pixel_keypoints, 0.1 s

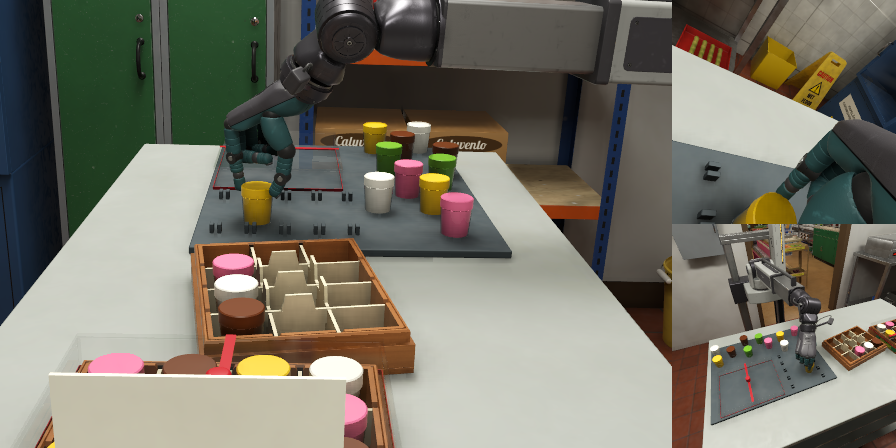R -101 -51 1046, -3 94 33, -89 -17 41, 18, tips 15 19 122, 15 69 123, 7 35 85, -8 31 76, -18 32 69. Base. Camera 1240, 3 -94 -33

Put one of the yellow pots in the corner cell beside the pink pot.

R419287498426432501411428495t502522494i503480495m500498496r500499496l502499496
